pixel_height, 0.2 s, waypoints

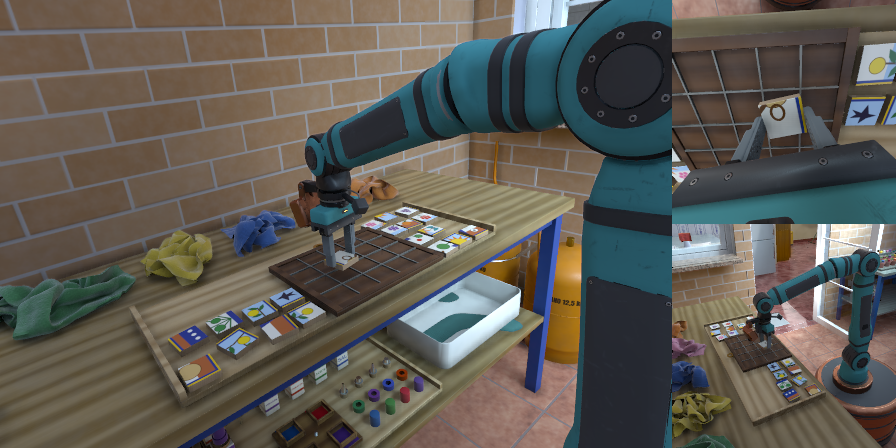R -24 380 776, 1 100 1, -66 1 -75, 53. Camera 457, -3 37 93, 100 9 0

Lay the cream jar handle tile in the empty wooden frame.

R324266066499517501490
